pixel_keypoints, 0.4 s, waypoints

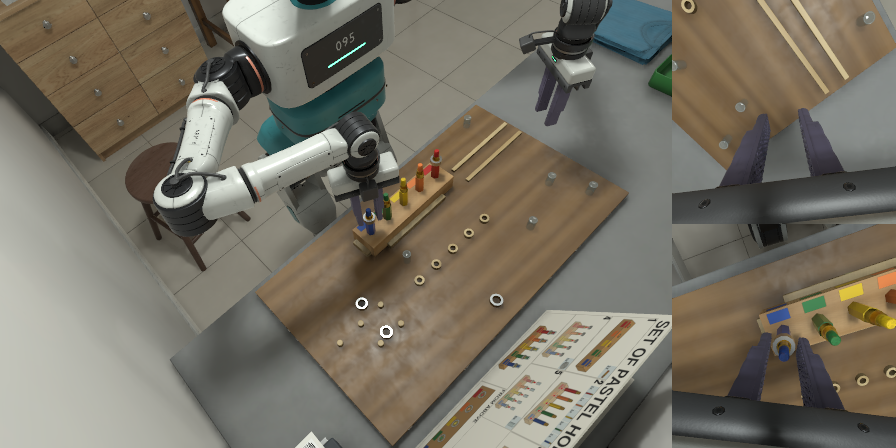R 72 -17 1000, 14 52 85, 96 -30 3, 31. L 466 -246 1021, 13 52 84, -21 -82 54, 36. Base. Camera 970, -14 -52 -84

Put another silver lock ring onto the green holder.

R527437500520495498544478502 L723268500 B500500500
